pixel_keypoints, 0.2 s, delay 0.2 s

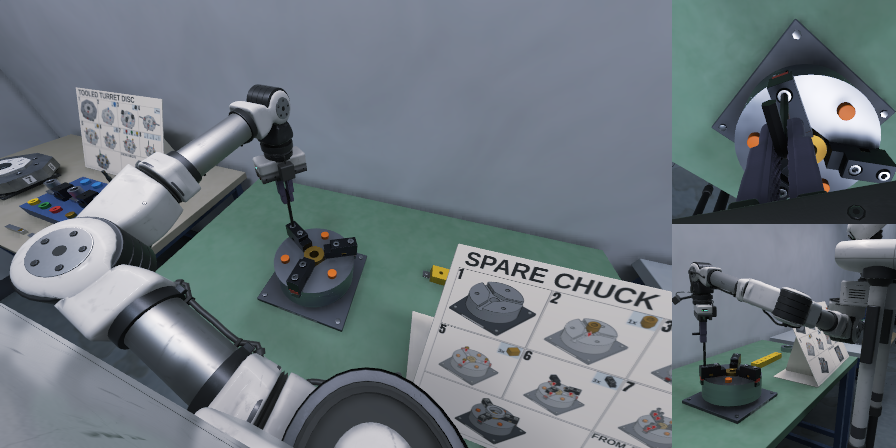R -129 -70 591, 0 72 69, 84 -38 38, 8. Base. Camera 614, 0 -72 -70

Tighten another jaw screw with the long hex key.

R443396501447460506454457496 B500500500
